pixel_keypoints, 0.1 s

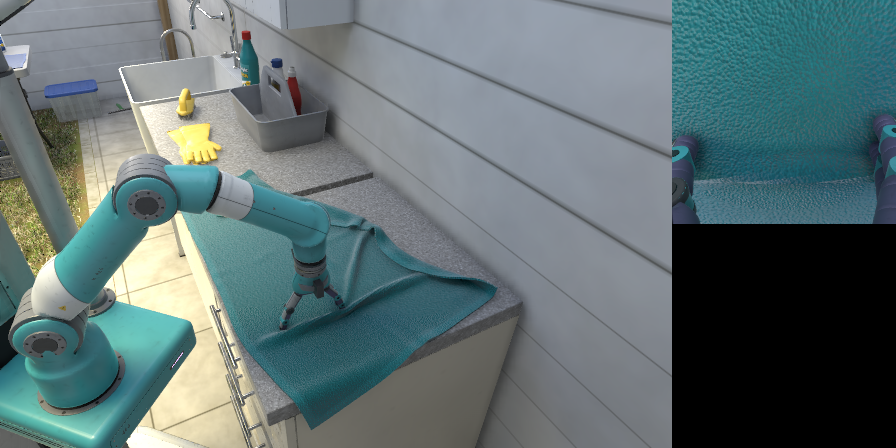R -47 182 931, 0 81 59, 90 -26 36, 106, tips 0 -64 122, 10 63 123, -10 63 123. Camera 1578, 0 -81 -58

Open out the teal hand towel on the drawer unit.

R476588463448671465506638466t500500500i500499500m500498500
